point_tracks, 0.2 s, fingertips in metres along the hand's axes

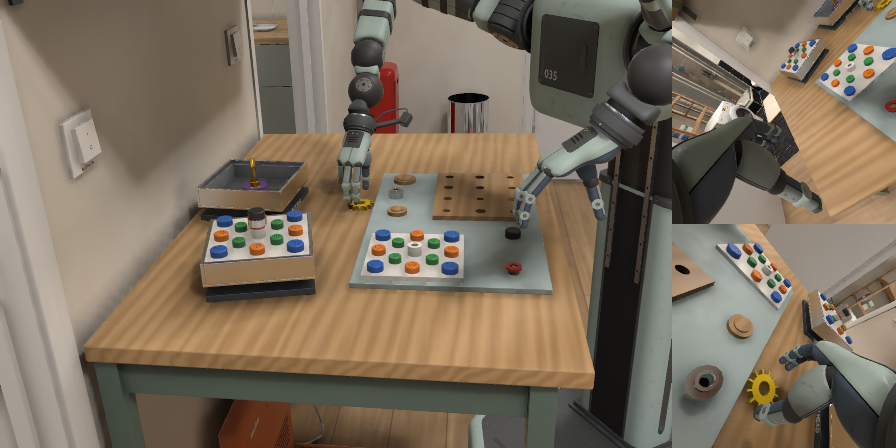R 46 -64 1449, 6 91 41, -36 40 -84, 61, tips 12 2 104, 20 76 106, 5 76 105, -8 34 56. L 284 -13 933, 5 91 40, 100 -3 -6, 81, tips 13 10 103, 18 -89 104, 3 -89 105, -11 -90 102. Base. Camera 563, -5 -91 -40
0: (355.6, 131.7, 1.400)
1: (365.2, 183.2, 1.483)
2: (351.3, 198.1, 1.415)
3 thumb: (0.012, 0.002, 0.104)
4 index: (0.020, 0.076, 0.106)
5 middle: (0.005, 0.076, 0.105)
6 ring: (-0.008, 0.034, 0.056)
10: (566.8, 121.1, 0.885)
11: (600.0, 211.9, 0.930)
12: (519.3, 214.3, 0.936)
13 thumb: (0.013, 0.010, 0.103)
14 index: (0.018, -0.089, 0.104)
15 middle: (0.003, -0.089, 0.105)
16 ring: (-0.011, -0.090, 0.102)
base: (0.000, 0.000, 0.000)

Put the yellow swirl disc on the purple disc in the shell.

0: (356.0, 134.1, 1.403)
1: (365.6, 185.3, 1.486)
2: (351.7, 200.4, 1.417)
3 thumb: (0.013, 0.002, 0.104)
4 index: (0.020, 0.077, 0.106)
6 ring: (-0.008, 0.033, 0.055)
10: (567.0, 121.1, 0.885)
11: (600.1, 211.9, 0.930)
12: (519.4, 214.2, 0.936)
